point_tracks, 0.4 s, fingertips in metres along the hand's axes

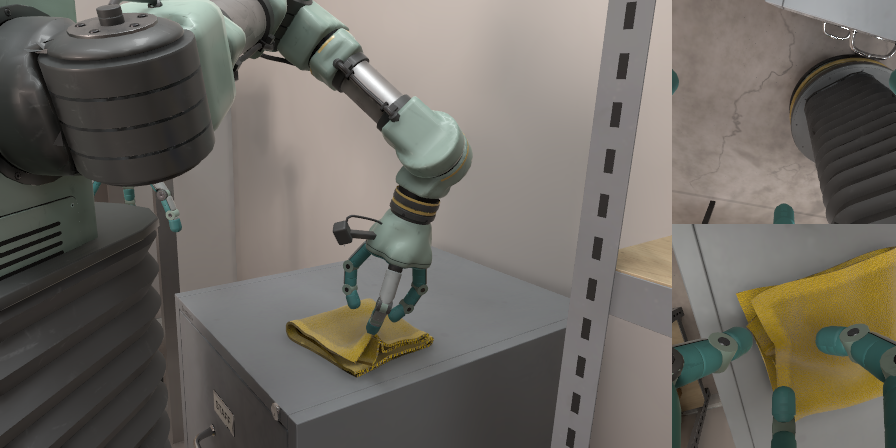R 54 121 766, -28 89 36, 11 -34 93, 49, tips 0 -33 147, 29 16 147, -28 16 146. L -339 -5 913, -1 97 26, 98 7 -20, 142, tips 0 82 147, 71 -41 147, -71 -41 147. Camera 394, 1 -97 -26
0: (402.5, 233.7, 0.723)
1: (373.1, 323.6, 0.734)
2: (375.3, 298.9, 0.799)
3 thumb: (0.000, -0.033, 0.147)
4 index: (0.029, 0.016, 0.147)
5 middle: (-0.028, 0.016, 0.146)
10: (121.9, 146.4, 0.882)
11: (173.5, 223.1, 0.896)
12: (84.3, 216.5, 0.929)
13 thumb: (0.000, 0.082, 0.147)
14 index: (0.071, -0.041, 0.147)
15 middle: (-0.071, -0.041, 0.147)

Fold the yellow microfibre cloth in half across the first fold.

0: (407.8, 238.7, 0.692)
1: (387.4, 332.3, 0.715)
2: (372.5, 299.7, 0.773)
4 index: (0.029, 0.017, 0.146)
5 middle: (-0.029, 0.016, 0.146)
10: (122.0, 146.4, 0.882)
11: (173.7, 223.1, 0.896)
12: (84.5, 216.6, 0.929)
